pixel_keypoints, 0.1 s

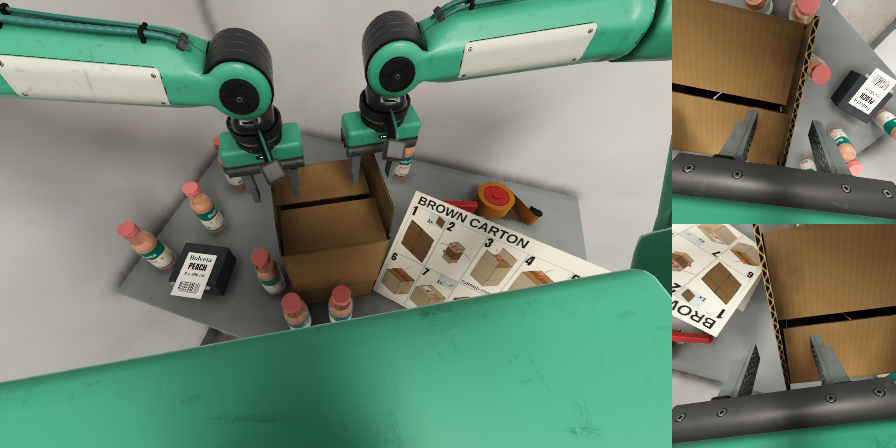R 66 -93 518, -1 52 86, -97 19 -12, 56. L -105 -57 494, 1 52 86, -98 17 -10, 56. Base. Head -10 58. Camera 748, 0 -52 -85

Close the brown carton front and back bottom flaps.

R544340500544419495526424505 L423370500429452504450447496 B500500500 E500500
